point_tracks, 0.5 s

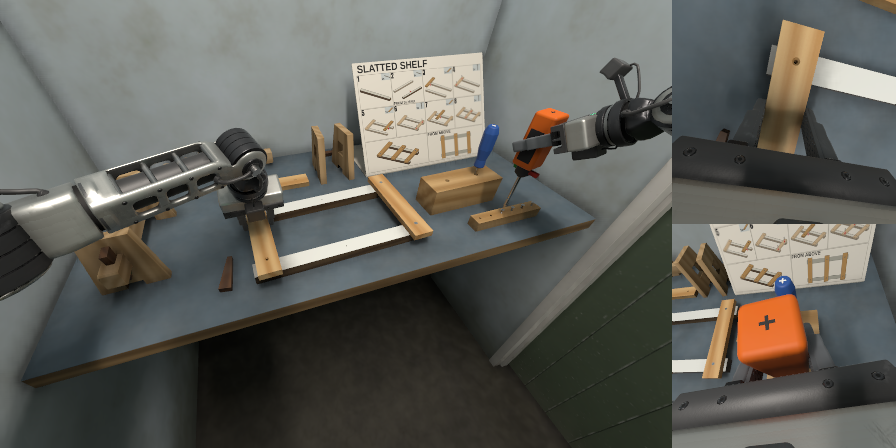R 384 -162 558, -39 -6 92, 88 -32 35, 42. L -170 -5 609, -12 48 87, 94 -23 26, 43. Base. Camera 456, 0 -74 -68
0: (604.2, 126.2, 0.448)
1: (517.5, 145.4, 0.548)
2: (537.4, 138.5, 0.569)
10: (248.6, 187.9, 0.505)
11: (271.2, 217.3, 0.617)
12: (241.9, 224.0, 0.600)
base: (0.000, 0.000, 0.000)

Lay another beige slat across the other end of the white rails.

0: (604.8, 125.8, 0.447)
1: (524.6, 142.7, 0.554)
2: (531.4, 140.4, 0.561)
10: (248.8, 190.7, 0.508)
11: (269.0, 219.5, 0.619)
12: (244.5, 225.2, 0.606)
